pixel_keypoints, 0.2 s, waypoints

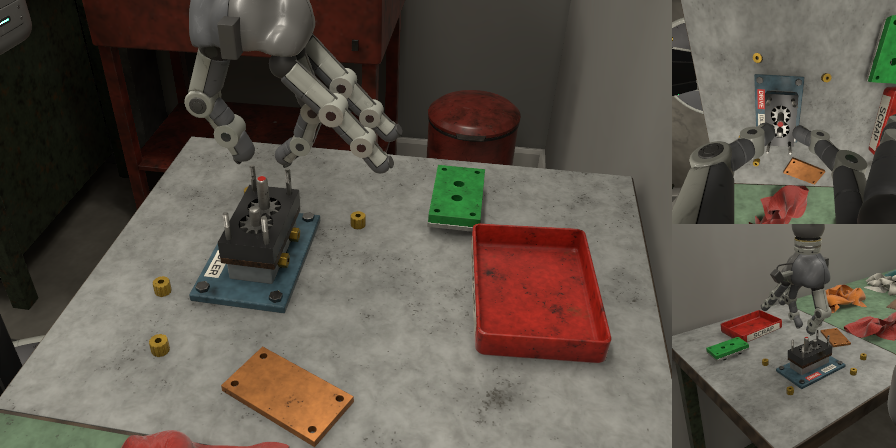R -73 -81 729, 3 80 60, 98 10 -18, 22, tips 0 -24 176, 30 124 158, 0 21 178, -30 124 157. Base. Camera 512, -3 -80 -60

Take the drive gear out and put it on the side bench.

R413257524408415521442420523t500500500i500501499m500500500r500501499 B501500500
